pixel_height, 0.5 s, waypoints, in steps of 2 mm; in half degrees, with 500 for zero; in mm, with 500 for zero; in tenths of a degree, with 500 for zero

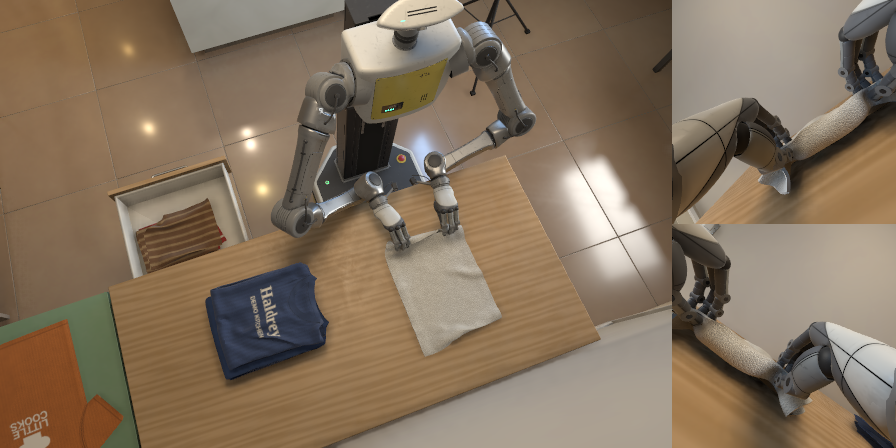R 233 1615 494, 33 67 -66, 31 -74 -60, 5, tips 18 44 132, 25 65 135, 7 66 135, -12 61 132. L 383 1616 545, 16 68 -72, -14 74 66, 2, tips 18 -46 132, 25 -65 136, 6 -64 135, -12 -59 132. Base. Camera 2459, 0 94 33, 100 0 0

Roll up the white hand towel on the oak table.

R400240416500500500495t500511496i499490497m500494498r500499500 L442226416499500500498t500491496i498509496m500505498r500500500 B500500500
